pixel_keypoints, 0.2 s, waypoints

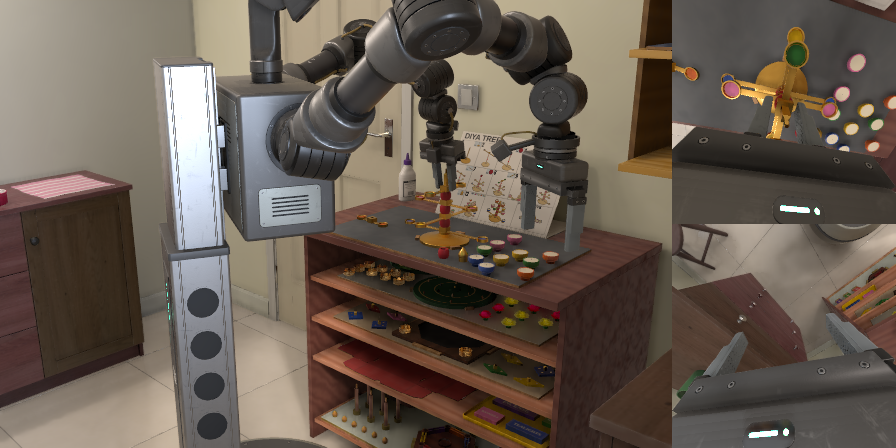R 333 12 1144, 2 96 29, -30 -27 91, 110. L 286 -103 1901, 16 89 42, 71 19 -68, 32. Base. Camera 619, -2 -96 -29

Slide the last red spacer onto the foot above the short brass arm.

R716398500 L602367494 B500500500
